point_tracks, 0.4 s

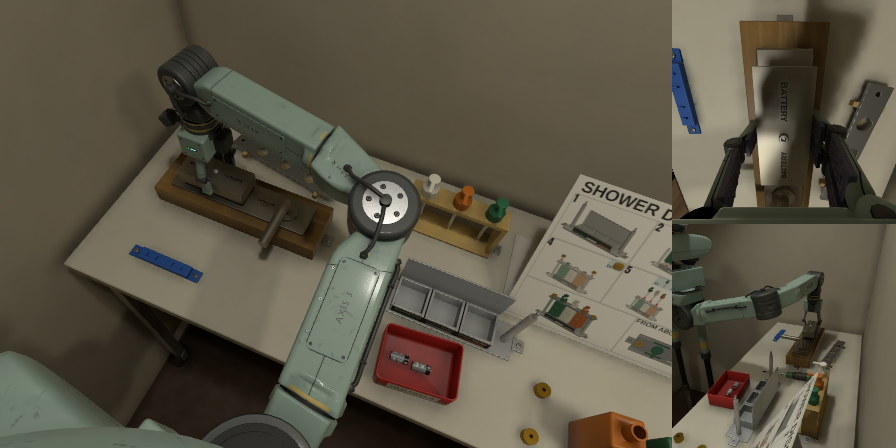R -240 -99 869, -7 52 85, 37 -78 50, 57. Base. Camera 797, 7 -52 -85
0: (204.0, 131.7, 0.766)
1: (205.0, 187.7, 0.849)
2: (224.8, 159.8, 0.888)
base: (0.000, 0.000, 0.000)

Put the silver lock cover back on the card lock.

0: (204.5, 133.7, 0.770)
1: (206.7, 187.4, 0.856)
2: (224.0, 163.0, 0.890)
